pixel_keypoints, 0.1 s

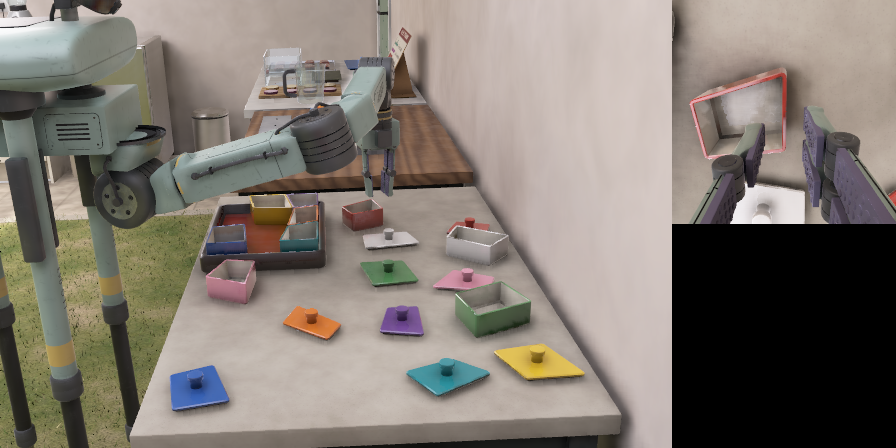R 91 -81 1657, 3 94 35, 95 -14 27, 28. Base. Camera 1409, -4 -94 -35

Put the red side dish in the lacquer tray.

R540366501530448501551444501
